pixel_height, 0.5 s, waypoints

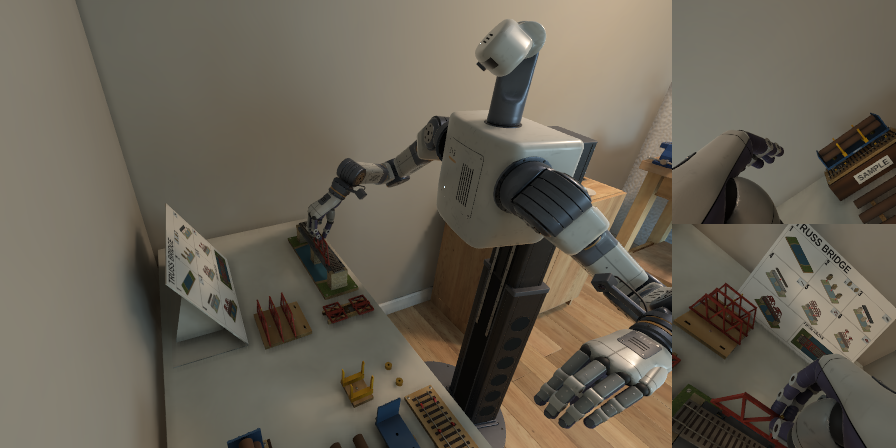R -40 610 964, -2 100 -1, -91 -2 -42, 0, tips 15 41 124, 21 56 124, 5 56 123, -10 40 66, -22 39 59. L 313 450 290, -53 82 -24, 74 58 34, 96, tips 15 12 123, 21 -106 124, 4 -106 125, -13 -107 122, -28 -104 102. Base. Camera 778, 0 51 86, 100 -1 0

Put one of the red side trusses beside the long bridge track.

R321235164499499497499t501506498i500498499m500498499r500500500l500500500 L562402328 B500500500
